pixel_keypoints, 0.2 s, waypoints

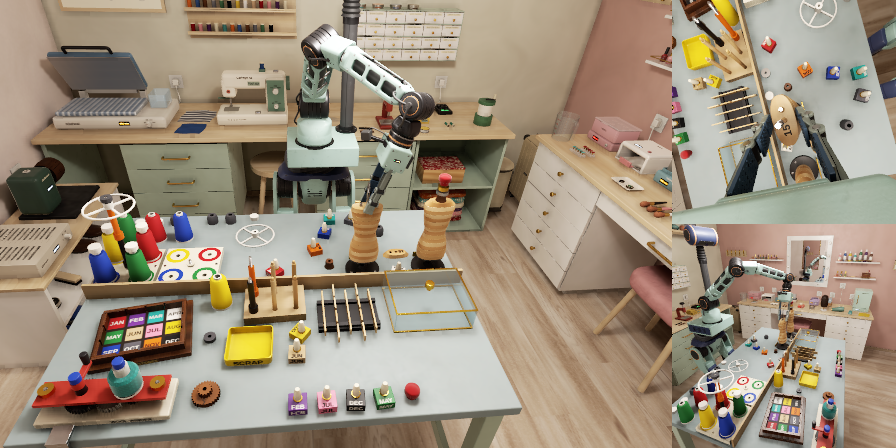R 89 -61 1116, -37 78 50, -9 -57 82, 43. Base. Camera 1683, 3 -82 -57

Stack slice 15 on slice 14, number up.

R550409500533476496530454504
